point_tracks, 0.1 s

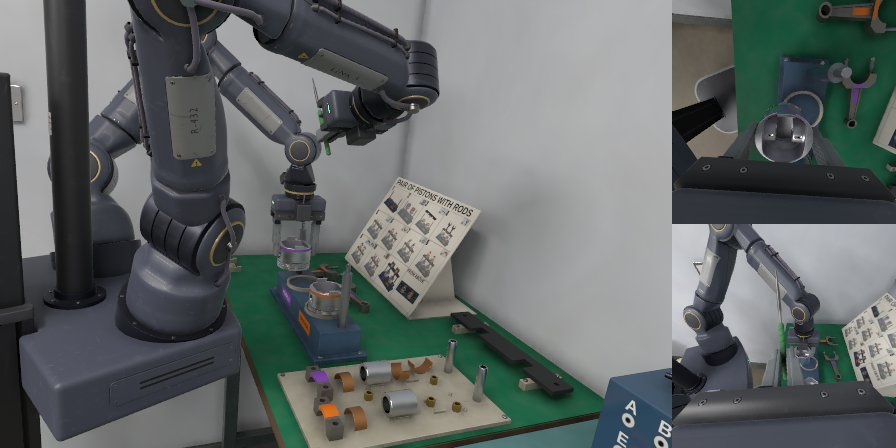R -15 -149 820, -50 18 85, 85 -5 52, 7. L -92 57 1093, -10 96 25, 93 0 37, 72. Base. Camera 484, 10 -96 -25
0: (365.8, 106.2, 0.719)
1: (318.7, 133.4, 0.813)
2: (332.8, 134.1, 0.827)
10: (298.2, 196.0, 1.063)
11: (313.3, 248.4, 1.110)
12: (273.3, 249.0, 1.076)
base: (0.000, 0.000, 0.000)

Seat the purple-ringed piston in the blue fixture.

0: (366.2, 106.4, 0.719)
1: (320.9, 133.6, 0.815)
2: (331.2, 134.2, 0.826)
10: (309.7, 204.4, 1.085)
11: (322.2, 255.4, 1.131)
12: (287.4, 256.3, 1.101)
